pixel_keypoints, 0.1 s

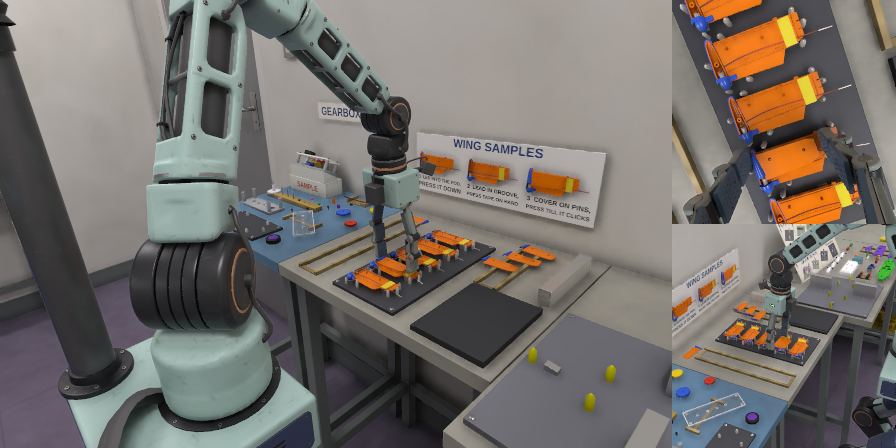R 121 63 853, 12 90 42, 58 27 -76, 79. Base. Camera 423, -7 -92 -38

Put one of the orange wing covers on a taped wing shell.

R554462499541532502577557497 B500500500
